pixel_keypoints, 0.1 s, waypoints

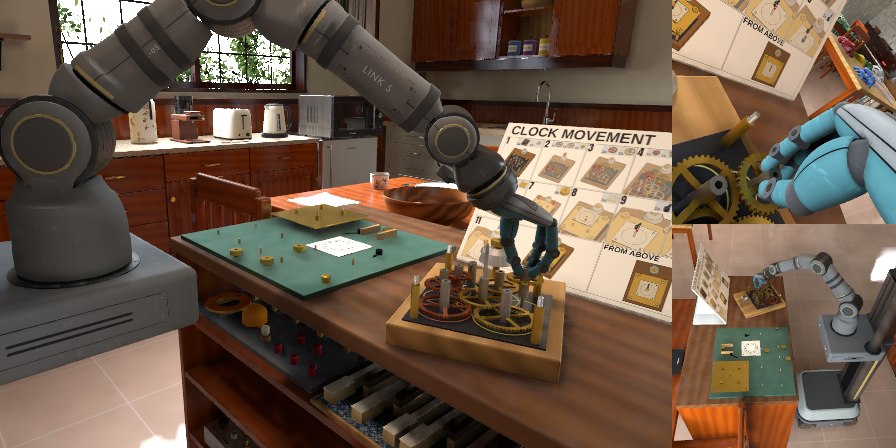R 259 60 674, 6 96 29, 100 -6 -2, 4, tips 12 30 104, 21 46 106, 5 46 105. Base. Camera 323, 1 -97 -26

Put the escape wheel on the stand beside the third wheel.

R691447506679575505693574505t502509497i498493497m500497498 B500500500
